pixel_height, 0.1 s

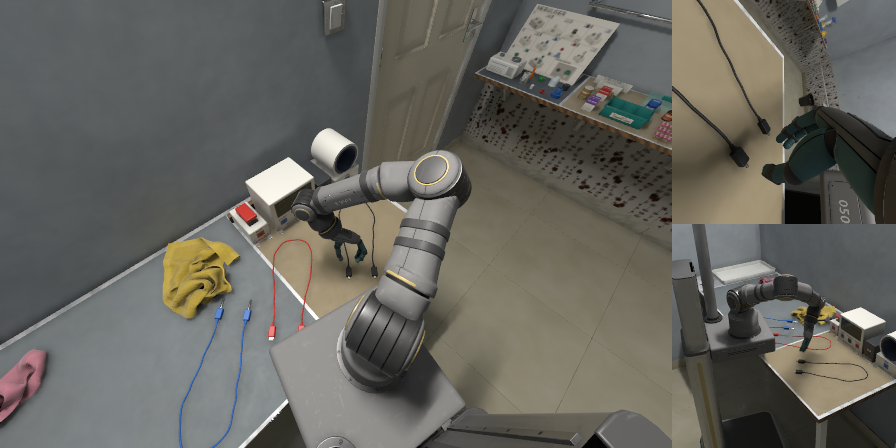R 38 682 373, 2 95 -32, 100 0 5, 32, tips 13 16 104, 18 61 105, 4 62 105. Base. Head -30 54. Camera 771, 0 81 58, 100 0 0

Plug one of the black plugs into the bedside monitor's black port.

R348259075500500500494t500507499i500496499m500499500 B500500500 E501500
